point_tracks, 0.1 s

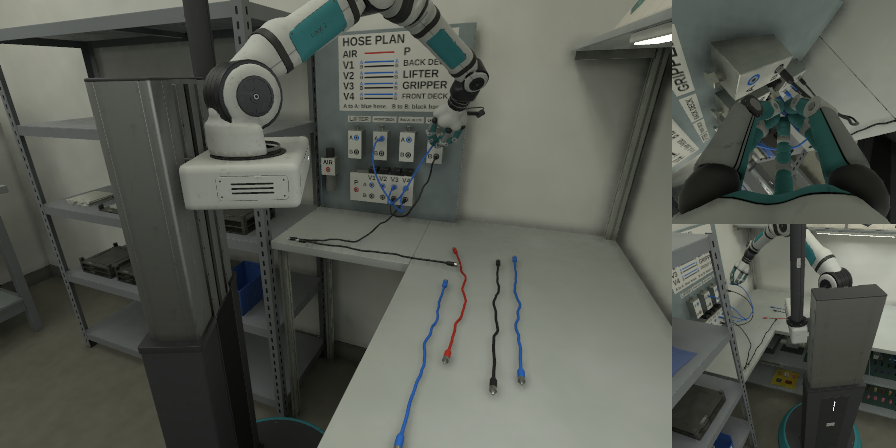R 336 -274 1216, -15 53 83, -69 55 -47, 10, tips 0 -13 147, 13 -4 147, 8 11 147, -8 10 146, -12 -4 146. Base. Camera 530, -2 -93 -37
0: (451.6, 111.7, 1.116)
1: (439.0, 138.1, 1.223)
2: (433.9, 142.2, 1.209)
3: (0.000, -0.013, 0.147)
4: (0.013, -0.004, 0.147)
5: (0.008, 0.011, 0.147)
6: (-0.008, 0.010, 0.146)
7: (-0.012, -0.004, 0.146)
base: (0.000, 0.000, 0.000)

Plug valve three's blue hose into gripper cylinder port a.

0: (451.1, 112.6, 1.125)
1: (437.9, 139.4, 1.230)
2: (434.6, 142.0, 1.221)
4: (0.012, -0.003, 0.147)
5: (-0.001, 0.008, 0.142)
6: (0.001, 0.009, 0.144)
